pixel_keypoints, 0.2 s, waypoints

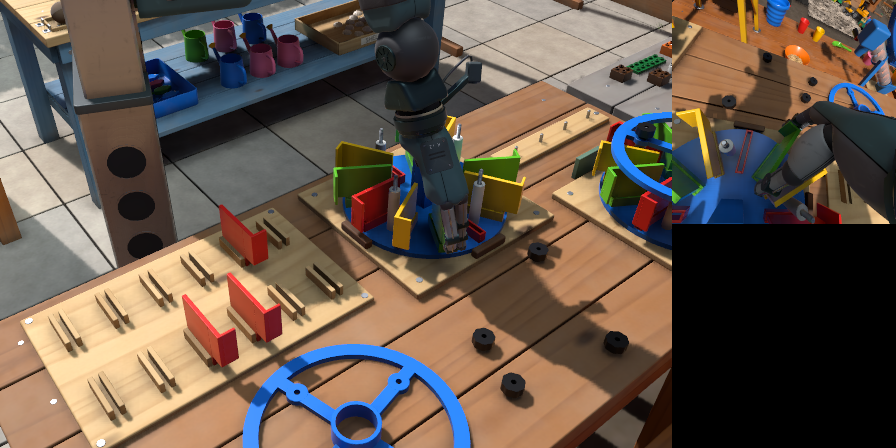R 149 -18 978, 11 48 87, 23 84 -50, 87, tips 16 -4 124, 21 98 127, 4 97 126. Base. Camera 680, 0 -77 -64

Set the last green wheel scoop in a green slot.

R606406503596440498617522504t500506501i500496501m500499500 B500500500
